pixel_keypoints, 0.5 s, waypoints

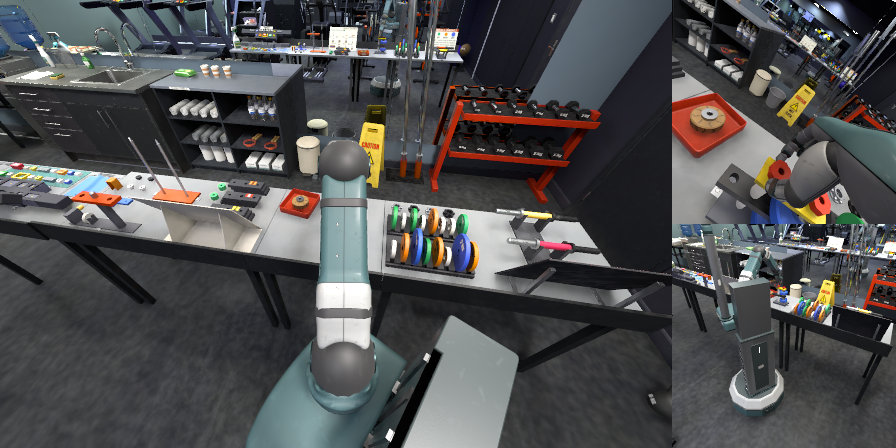R -4 -125 1037, -14 67 73, 20 -71 68, 13, tips 15 28 124, 19 67 126, 7 45 63. Base. Head -52 46. Camera 1641, 0 -69 -72

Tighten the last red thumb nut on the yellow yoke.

R500415491498458481499444500t500478500i497522499m500499508 B500500499
